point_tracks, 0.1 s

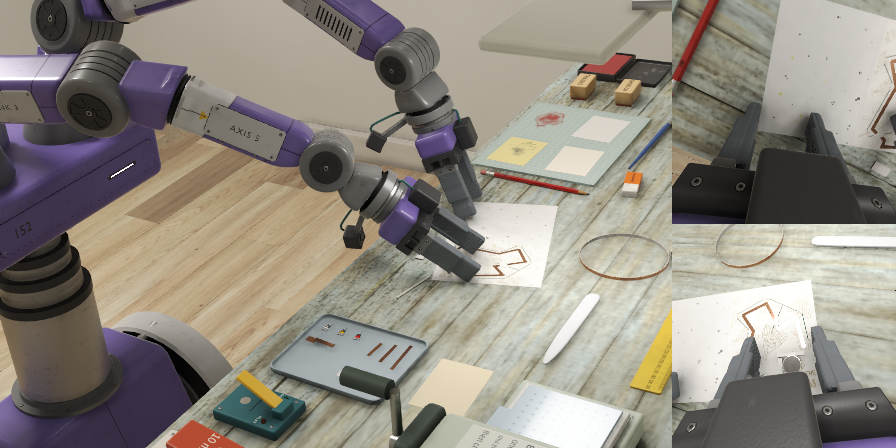R 174 41 1377, 83 54 14, -20 51 -84, 56. L 188 -35 1519, 41 85 33, -25 45 -86, 51. Camera 731, -9 -87 -48
0: (393.0, 203.8, 1.361)
1: (471.2, 238.9, 1.409)
2: (465.9, 270.3, 1.345)
10: (434.8, 124.8, 1.479)
11: (462.8, 209.4, 1.488)
12: (469.9, 188.2, 1.549)

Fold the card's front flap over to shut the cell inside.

0: (392.3, 206.2, 1.358)
1: (470.0, 240.6, 1.409)
2: (465.8, 272.3, 1.345)
10: (432.7, 126.2, 1.476)
11: (459.9, 211.1, 1.487)
12: (466.1, 190.0, 1.547)
